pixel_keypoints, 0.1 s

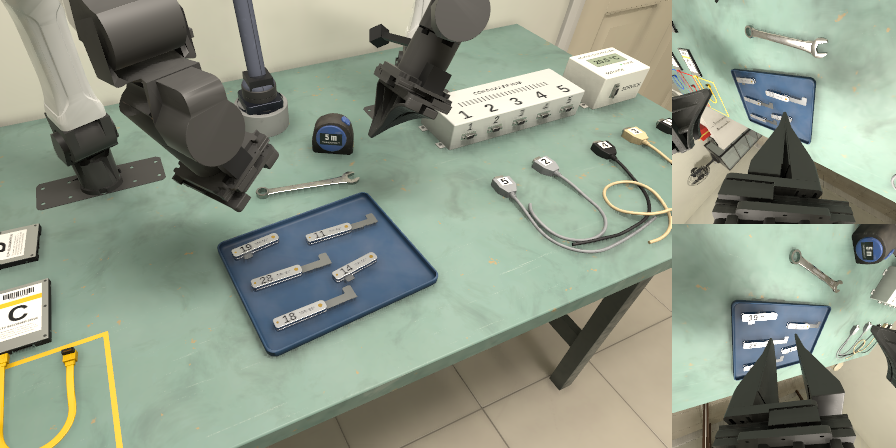R -128 -49 607, 41 44 80, 52 -83 20, 28. L 54 -135 677, -42 83 37, 86 25 44, 0. Camera 1363, 1 -71 -71

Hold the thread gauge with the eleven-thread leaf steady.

R364364511412474504426428516 L570249498538373504527367503
